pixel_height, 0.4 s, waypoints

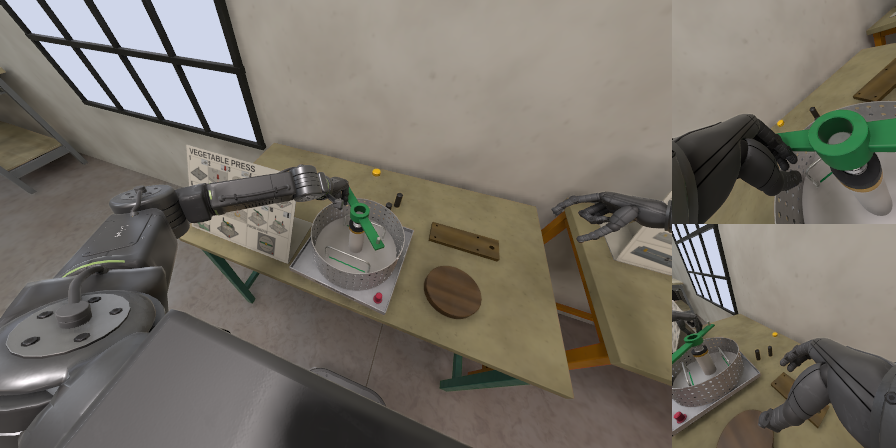R 493 368 293, -64 77 -2, -2 0 100, 63, tips 13 2 104, 20 77 106, 5 77 105, -8 34 56, -18 33 50. L 22 499 481, 19 98 9, -50 17 -85, 7, tips 13 -20 104, 19 -39 104, 5 -39 104, -8 -34 55, -18 -33 49. Base. Head 21 52. Camera 724, 0 78 62, 100 0 0

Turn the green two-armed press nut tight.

R570222357500500500501i500500500m500500500r500500500l500500500 L375203224496502498494t499488500i501498501m500497501r500500501l500500501 B500500500 E495500
